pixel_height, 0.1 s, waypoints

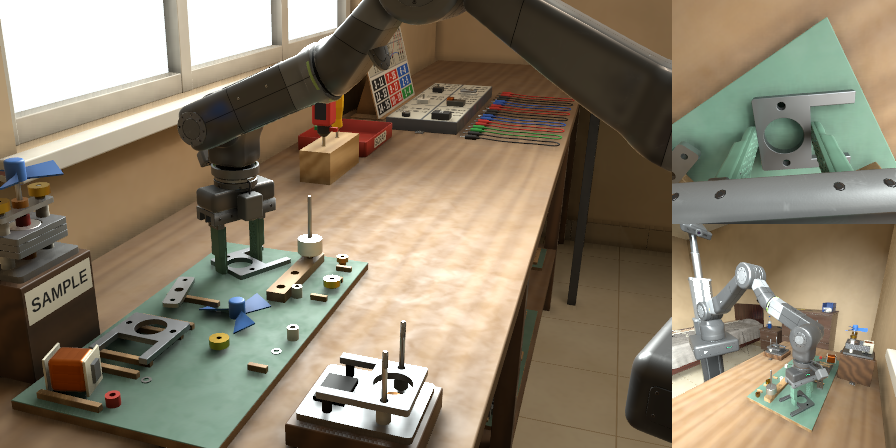R -147 442 1031, 0 100 0, 74 0 67, 53. Base. Camera 466, 0 35 94, 100 0 0

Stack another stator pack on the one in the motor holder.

R236224085500500499490 B500500500
